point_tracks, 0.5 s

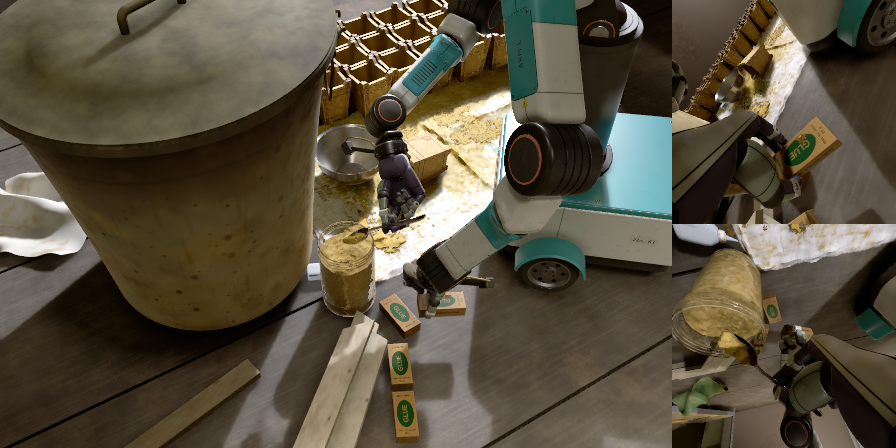R 99 2 1318, -24 74 -63, 56 63 53, 0, tips 15 41 121, 24 53 121, 6 55 123, -8 29 64, -17 31 56. L 180 155 1386, -7 77 63, 3 63 -77, 36, tips 15 -19 122, 24 -71 123, 6 -71 122, -8 -28 65, -16 -31 57. Camera 1204, -4 -69 -72
0: (398.7, 179.4, 1.394)
1: (384.6, 220.6, 1.313)
2: (390.1, 227.3, 1.324)
3: (0.015, 0.041, 0.121)
4: (0.024, 0.053, 0.121)
5: (0.006, 0.055, 0.123)
6: (-0.008, 0.029, 0.064)
7: (-0.017, 0.031, 0.056)
10: (435.7, 256.0, 1.310)
11: (427.8, 311.4, 1.364)
12: (424.1, 290.9, 1.408)
13: (0.015, -0.019, 0.122)
14: (0.024, -0.071, 0.123)
15: (0.006, -0.071, 0.122)
16: (-0.008, -0.028, 0.065)
17: (-0.016, -0.031, 0.057)

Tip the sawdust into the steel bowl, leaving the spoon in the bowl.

0: (394.2, 179.0, 1.397)
1: (372.9, 217.1, 1.317)
2: (380.8, 223.4, 1.322)
3: (0.017, 0.050, 0.118)
4: (0.022, 0.047, 0.119)
5: (0.006, 0.052, 0.121)
6: (-0.008, 0.029, 0.063)
7: (-0.017, 0.031, 0.057)
10: (435.5, 255.7, 1.311)
11: (427.1, 308.5, 1.370)
12: (424.4, 293.3, 1.403)
13: (0.016, -0.030, 0.119)
14: (0.023, -0.063, 0.122)
15: (0.006, -0.067, 0.121)
16: (-0.008, -0.028, 0.063)
